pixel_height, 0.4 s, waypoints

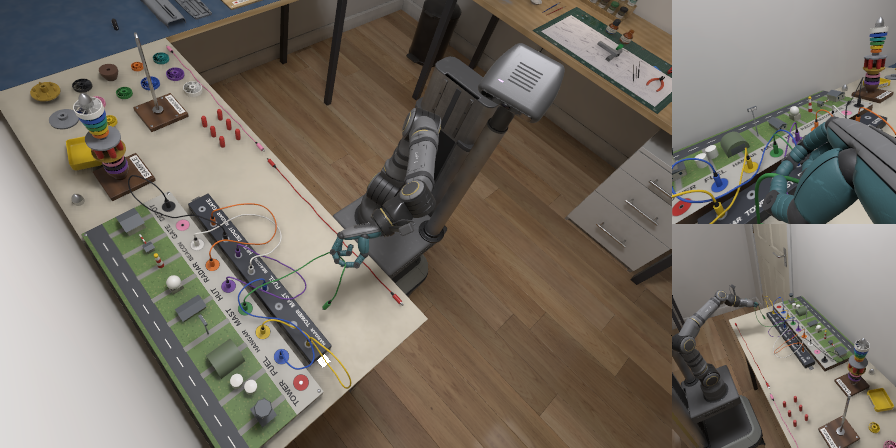R 122 807 405, -22 63 -75, -96 0 28, 0, tips 15 32 91, 16 43 92, 6 38 53. Base. Camera 987, 11 84 53, 99 -13 0

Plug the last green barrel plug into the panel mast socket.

R355275167504441500500t500508496i502492495m500500500
